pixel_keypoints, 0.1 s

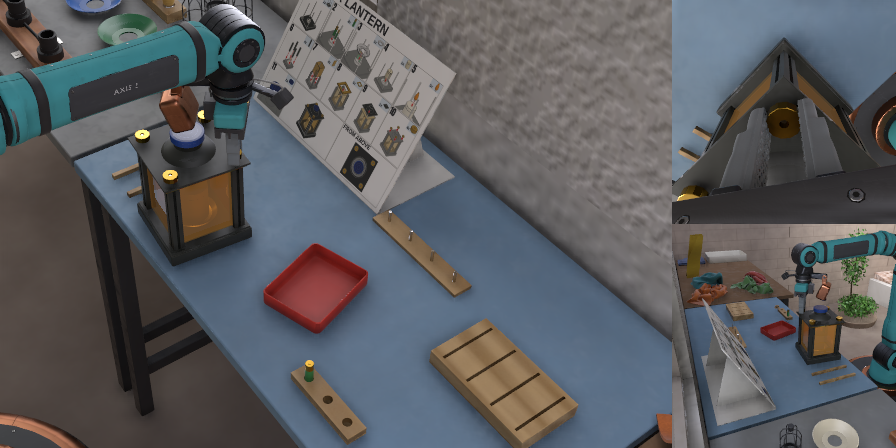R -169 -120 1659, -4 71 70, -4 70 -71, 22. Base. Camera 2105, 4 -71 -70

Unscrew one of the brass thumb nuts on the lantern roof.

R396305500400375503396407498 B500500500
